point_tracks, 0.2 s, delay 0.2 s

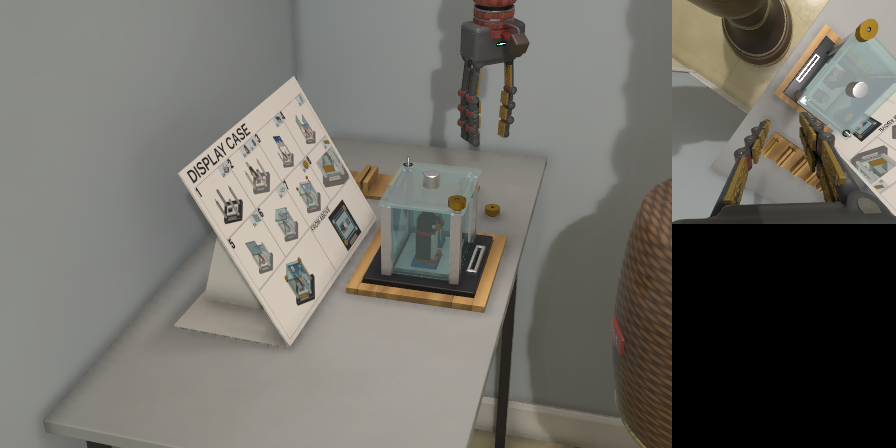R 252 -160 1538, 2 88 47, -92 20 -33, 50. Base. Camera 794, -3 -88 -47
0: (490.4, 56.8, 1.482)
1: (504.8, 123.2, 1.550)
2: (467.9, 130.2, 1.527)
base: (0.000, 0.000, 0.000)

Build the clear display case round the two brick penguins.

0: (498.3, 51.9, 1.540)
1: (505.7, 113.3, 1.619)
2: (482.8, 125.4, 1.574)
